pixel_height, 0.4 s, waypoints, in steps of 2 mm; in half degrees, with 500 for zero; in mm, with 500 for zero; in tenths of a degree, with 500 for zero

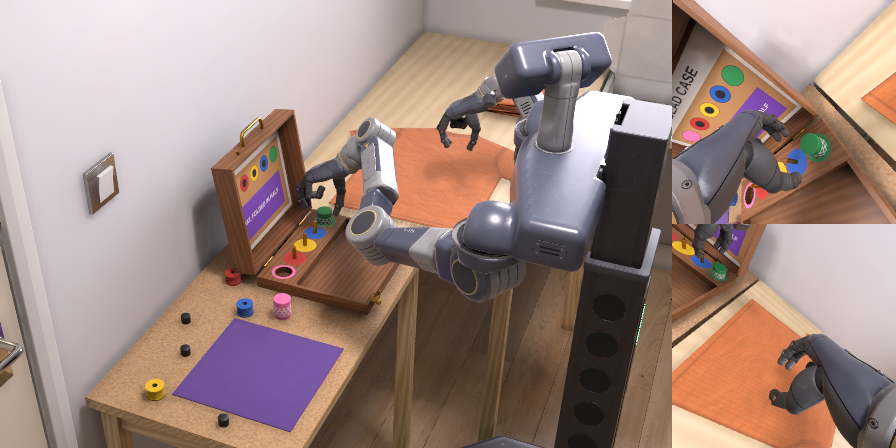R 297 1117 2067, 0 100 0, -92 0 40, 40, tips 15 19 124, 24 74 125, 6 75 125, -10 40 66, -22 39 60. L -38 1180 1881, -11 99 -12, 91 6 -41, 59, tips 15 -9 124, 24 -83 125, 6 -84 126, -10 -41 64, -22 -39 57. Base. Camera 2030, 0 55 84, 100 0 0

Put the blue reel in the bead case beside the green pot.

R458142457500500500501t500500500i500500500m500500500r500500500l500499500 L300239427505499495499t500499500i500500500m500500500r500500503l501500503 B500500500
